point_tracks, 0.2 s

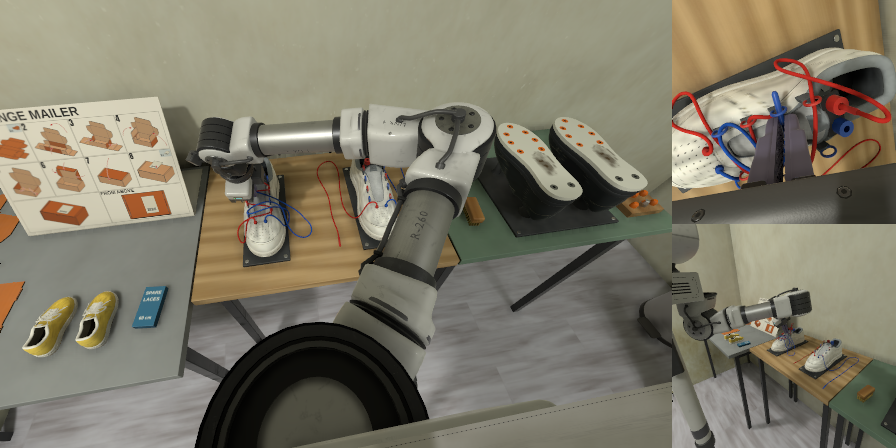R -204 -81 688, -5 24 97, -2 -97 24, 4. Base. Head -9 54. Camera 619, 0 -59 -80
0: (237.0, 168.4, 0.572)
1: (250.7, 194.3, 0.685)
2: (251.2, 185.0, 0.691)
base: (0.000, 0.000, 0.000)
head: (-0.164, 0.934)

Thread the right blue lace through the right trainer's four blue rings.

0: (236.6, 168.4, 0.572)
1: (249.8, 197.3, 0.683)
2: (250.6, 182.1, 0.693)
